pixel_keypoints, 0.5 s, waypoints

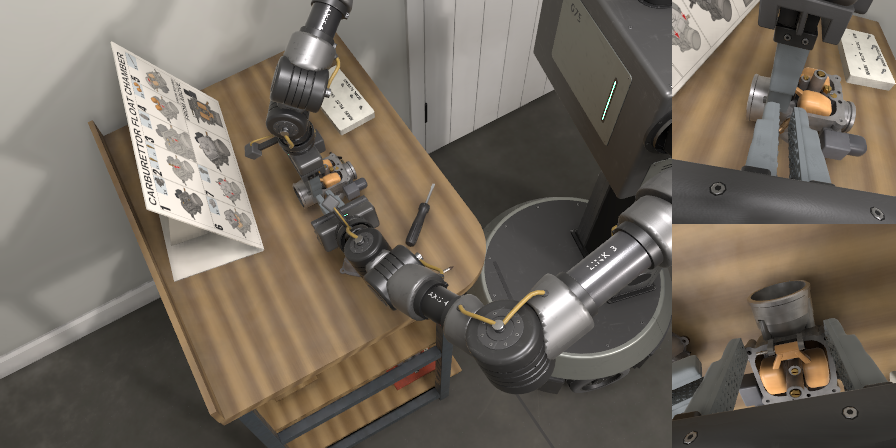R -55 -92 1356, 13 49 86, -45 -75 49, 64. L -19 -47 1310, -38 -49 79, 88 -45 14, 10. Base. Camera 1989, -12 -49 -86

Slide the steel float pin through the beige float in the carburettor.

R461377500480451501464410499 L514508500497456500482468500 B500500500
